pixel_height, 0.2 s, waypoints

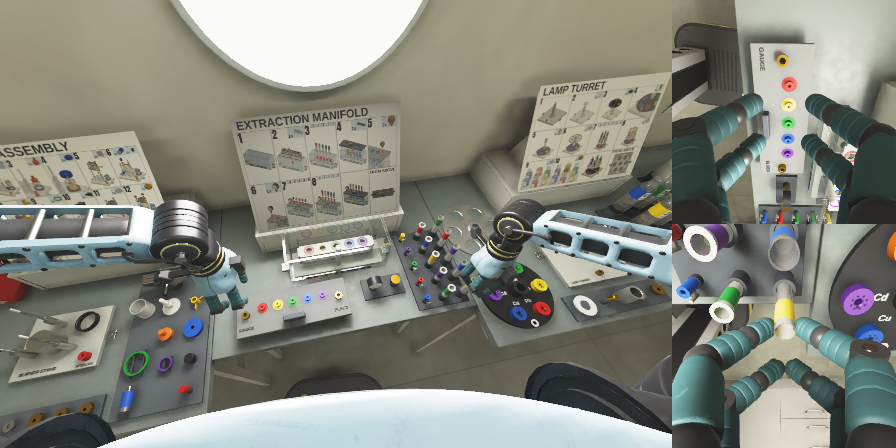R 352 606 233, 4 98 -21, 98 0 19, 12, tips 19 -13 131, 19 15 131, -19 8 129, -19 -7 129. L -210 512 189, 0 100 0, -21 0 98, 31, tips 19 23 131, 19 -23 131, -19 -23 131, -19 23 131. Base. Head -5 55. Camera 717, 0 82 57, 100 0 0

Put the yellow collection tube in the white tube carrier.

R481283130500500500488t500504499i500493498m500500500r500500500 L233289205500500500499t500500500i500500500m500500500r500500500 B500500500 E499500
